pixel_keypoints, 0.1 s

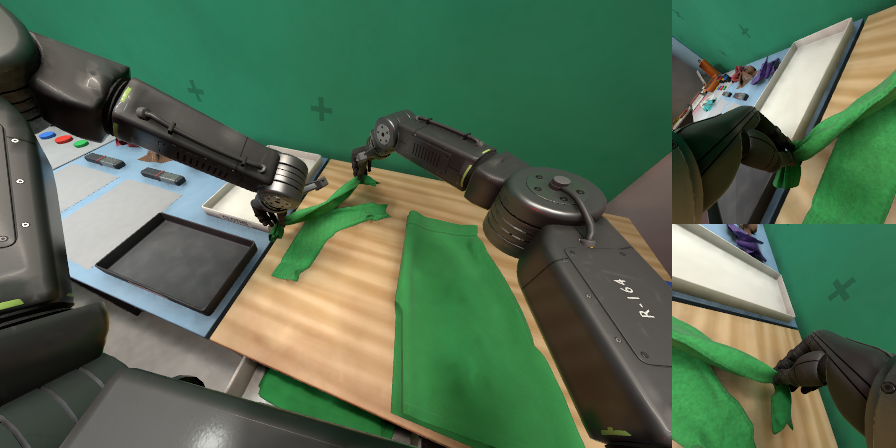R 68 -140 656, 0 67 75, -49 -65 58, 0, tips 12 36 105, 18 44 106, 3 44 106, -11 38 102, -23 40 91. L -136 -11 540, 0 66 75, 64 57 -51, 0, tips 11 -30 105, 18 -42 106, 4 -42 106, -11 -39 102, -23 -40 92. Base. Head 12 48. Camera 640, 0 -67 -75

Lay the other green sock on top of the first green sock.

R528379500527439500523434500t507543473i497474486m501486493r500500500l500500500 L436443502449505502445498502t508458474i497524487m501513492r500500500l500500500 B500500500
